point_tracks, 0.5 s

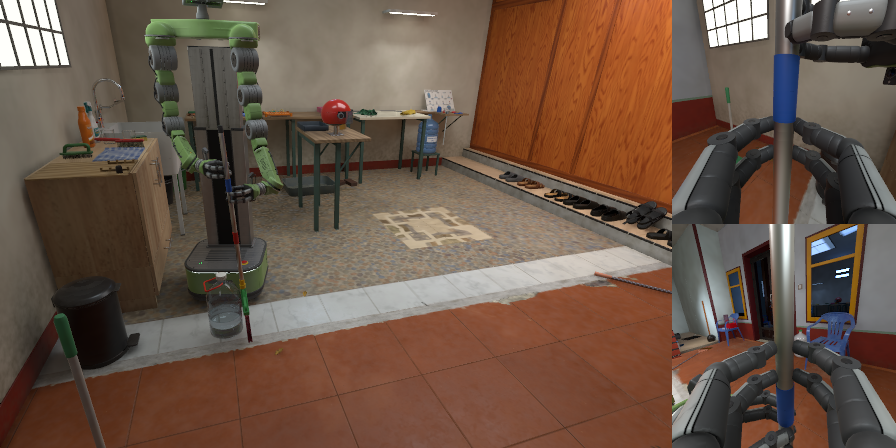R -490 -234 1667, 81 22 -55, -59 34 -73, 13, tips 19 -13 145, 18 16 147, -18 16 146, -18 -14 145. L -481 -123 1711, -68 27 -68, -73 -28 62, 13, tips 18 14 145, 18 -15 146, -18 -15 146, -18 14 145. Base. Camera 1347, 2 -92 -39
0: (207.5, 166.4, 1.733)
1: (227.3, 169.2, 1.679)
2: (221.2, 171.0, 1.655)
3: (0.019, -0.013, 0.145)
4: (0.018, 0.016, 0.147)
5: (-0.018, 0.016, 0.146)
6: (-0.018, -0.014, 0.145)
10: (251.0, 190.2, 1.792)
11: (226.9, 194.9, 1.721)
12: (231.0, 196.7, 1.700)
13: (0.018, 0.014, 0.145)
14: (0.018, -0.015, 0.146)
15: (-0.018, -0.015, 0.146)
16: (-0.018, 0.014, 0.145)
base: (0.000, 0.000, 0.000)

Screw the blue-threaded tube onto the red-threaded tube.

0: (206.6, 166.6, 1.730)
1: (225.8, 169.6, 1.674)
2: (222.2, 170.7, 1.659)
3: (0.019, 0.009, 0.133)
4: (0.018, -0.022, 0.124)
5: (-0.018, -0.020, 0.125)
6: (-0.018, 0.019, 0.127)
10: (251.0, 190.2, 1.794)
11: (227.8, 195.2, 1.718)
12: (230.3, 196.2, 1.705)
13: (0.018, -0.011, 0.132)
14: (0.019, 0.024, 0.121)
15: (-0.017, 0.018, 0.127)
16: (-0.017, -0.018, 0.128)
